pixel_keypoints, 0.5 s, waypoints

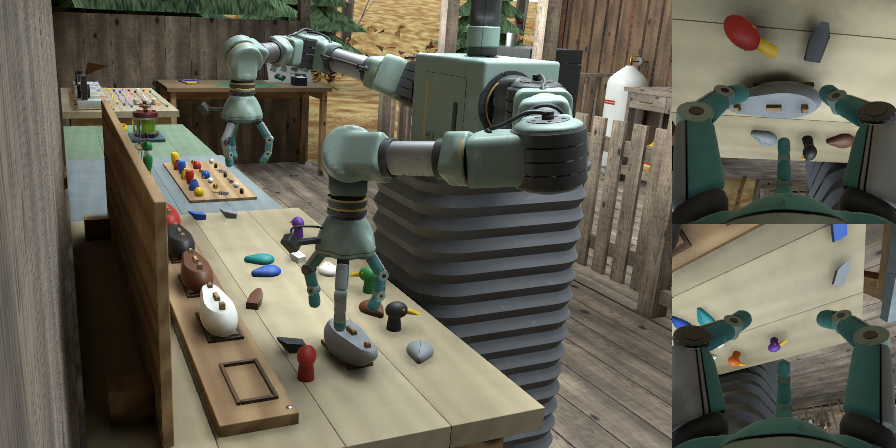R -224 -157 1659, -4 96 28, 48 -23 85, 82, tips 0 -49 146, 43 25 146, -42 25 146. L 10 130 1076, -4 96 28, -82 -19 54, 88, tips 0 52 147, 45 -26 147, -45 -26 147. Base. Camera 507, 4 -96 -28

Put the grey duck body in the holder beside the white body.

R406325500386408486424394514t500469501i526515501m473516501 L509513500477609501537637499t500500500i500500500m500500500 B500500500
